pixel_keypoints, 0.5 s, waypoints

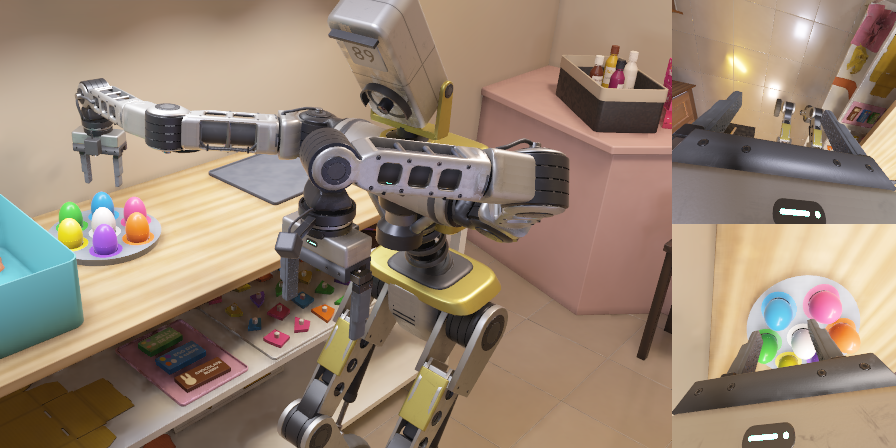R -546 -106 1795, -5 89 46, 99 12 -12, 64. L -17 109 986, -5 88 46, -72 -35 59, 110. Base. Camera 882, 5 -88 -46

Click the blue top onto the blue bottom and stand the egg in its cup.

R298346476276415478329423475 L489502500 B500500500
